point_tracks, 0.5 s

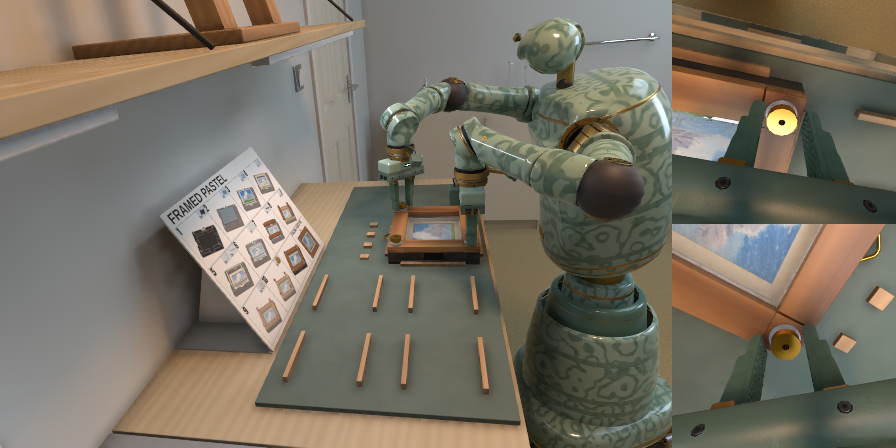R 172 -54 1243, 9 92 38, -86 26 -45, 33. L 290 25 1031, 11 91 40, -20 41 -89, 33. Base. Camera 531, -10 -91 -40
0: (399.8, 157.0, 1.197)
1: (409.5, 199.7, 1.255)
2: (393.1, 204.7, 1.231)
10: (470.4, 182.0, 0.984)
11: (470.9, 240.4, 1.008)
12: (469.7, 229.6, 1.055)
base: (0.000, 0.000, 0.000)

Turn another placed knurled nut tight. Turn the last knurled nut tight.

0: (399.6, 157.1, 1.197)
1: (399.5, 198.9, 1.267)
2: (403.3, 205.9, 1.218)
10: (470.4, 181.5, 0.984)
11: (482.2, 237.0, 1.015)
12: (458.6, 232.0, 1.048)
